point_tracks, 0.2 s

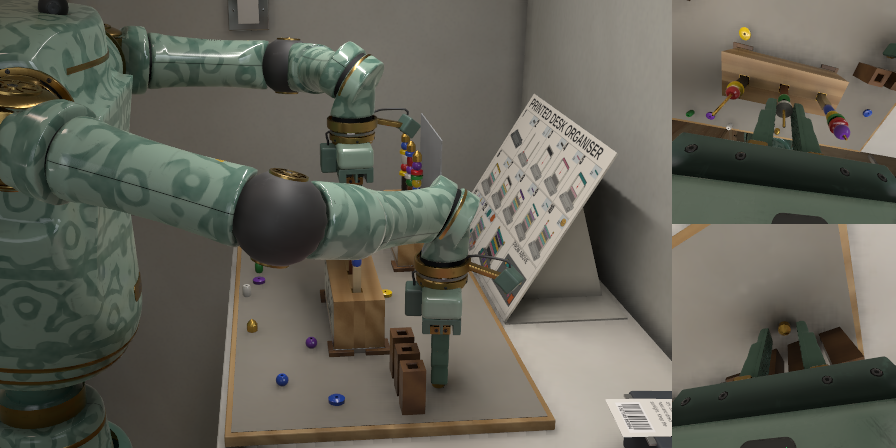R 133 183 1163, 1 94 34, -10 34 -94, 31. L 25 -5 1297, 2 94 34, 8 34 -94, 19. Camera 1412, -1 -94 -34
0: (440.8, 279.8, 1.122)
1: (438.0, 356.0, 1.186)
2: (438.4, 375.4, 1.139)
10: (351.3, 138.5, 1.257)
11: (353.6, 224.4, 1.279)
12: (351.0, 215.2, 1.316)

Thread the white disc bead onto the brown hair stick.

0: (439.8, 289.3, 1.125)
1: (437.3, 364.8, 1.190)
2: (437.6, 384.5, 1.142)
10: (350.7, 146.7, 1.260)
11: (352.6, 229.9, 1.291)
12: (351.2, 225.1, 1.310)
